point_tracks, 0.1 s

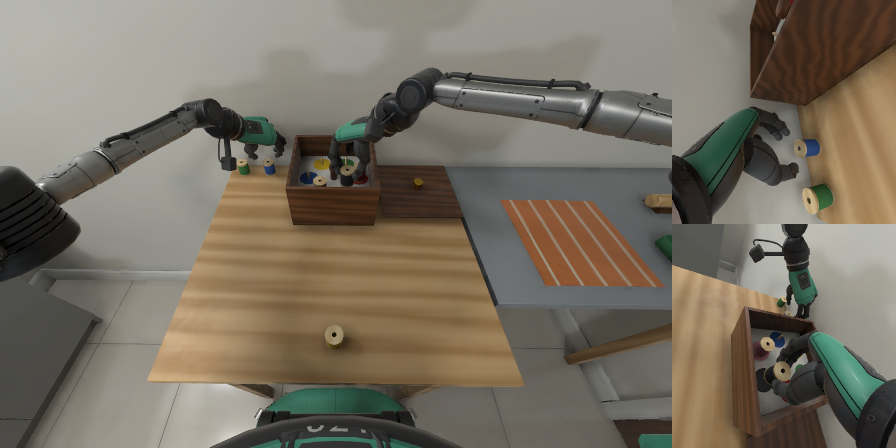R 28 -118 560, -3 63 78, -81 -47 35, 24, tips 16 28 124, 24 68 125, 6 67 125, -10 43 56, -22 42 51. L -196 -196 706, -18 18 97, -93 29 -23, 45, tips 15 -17 124, 24 -77 126, 6 -78 126, -10 -40 66, -22 -39 60. Base. Head 0 45. Camera 501, 0 -62 -78
0: (352.2, 118.4, 0.467)
1: (356.0, 173.8, 0.553)
2: (339.4, 165.9, 0.568)
3: (0.016, 0.028, 0.124)
4: (0.024, 0.068, 0.125)
5: (0.006, 0.067, 0.125)
6: (-0.010, 0.043, 0.056)
7: (-0.022, 0.042, 0.051)
10: (260.4, 129.6, 0.590)
11: (253.1, 155.5, 0.699)
12: (276.3, 150.2, 0.714)
13: (0.015, -0.017, 0.124)
14: (0.024, -0.077, 0.126)
15: (0.006, -0.078, 0.126)
16: (-0.010, -0.040, 0.066)
17: (-0.022, -0.039, 0.060)
base: (0.000, 0.000, 0.000)
head: (-0.002, 0.785)

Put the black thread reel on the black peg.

0: (352.1, 121.9, 0.472)
1: (353.2, 175.0, 0.560)
2: (342.2, 169.7, 0.570)
3: (0.017, 0.041, 0.120)
4: (0.023, 0.061, 0.124)
5: (0.006, 0.060, 0.123)
7: (-0.021, 0.041, 0.051)
10: (263.8, 139.9, 0.612)
11: (256.2, 163.4, 0.720)
12: (278.6, 158.1, 0.735)
17: (-0.021, -0.039, 0.060)
